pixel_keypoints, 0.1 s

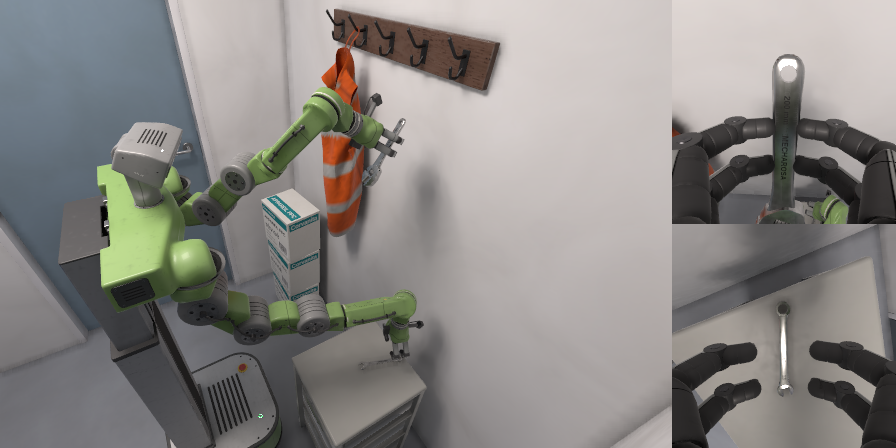R 214 456 1228, -2 79 62, 19 61 -77, 41, tips 18 -29 130, 18 29 131, -18 29 131, -18 -29 131. L 154 -221 917, 72 14 68, 52 53 -66, 16, tips 18 17 130, 18 -15 130, -18 -15 130, -18 16 130. Camera 1824, 2 -79 -62

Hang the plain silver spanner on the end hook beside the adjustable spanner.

R558659512552679507555696515t500507500i500495500m500495500r500505500 L526358500556381505551377494t500491496i500516492m500517490r500482490
